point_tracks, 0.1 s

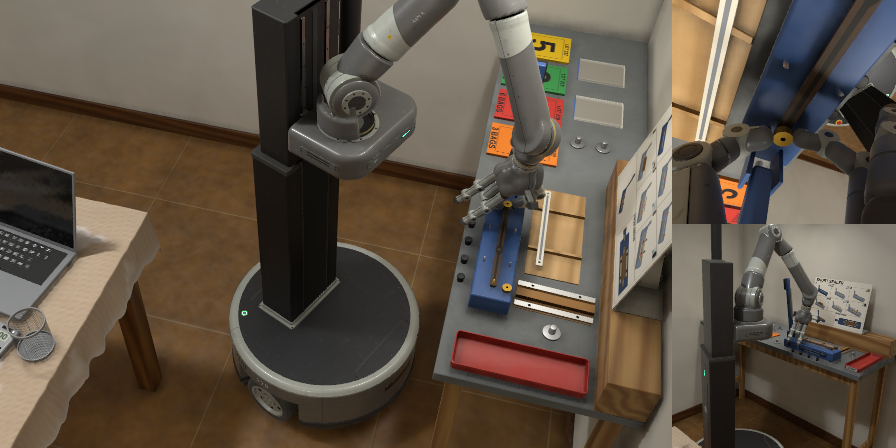R 418 -43 1980, -6 54 84, -99 10 -13, 19, tips 0 -23 158, 30 112 168, 0 19 160, -30 115 165. Base. Camera 1495, 2 -67 -74
0: (517.5, 176.8, 1.879)
1: (513.1, 204.6, 1.983)
2: (497.7, 206.1, 1.978)
3: (0.000, -0.023, 0.158)
4: (0.030, 0.112, 0.168)
5: (0.000, 0.019, 0.160)
6: (-0.030, 0.115, 0.165)
base: (0.000, 0.000, 0.000)

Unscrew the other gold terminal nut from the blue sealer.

0: (513.1, 176.3, 1.880)
1: (513.7, 207.3, 1.977)
2: (497.4, 203.0, 1.985)
4: (0.030, 0.113, 0.167)
5: (0.000, 0.020, 0.159)
6: (-0.030, 0.115, 0.166)
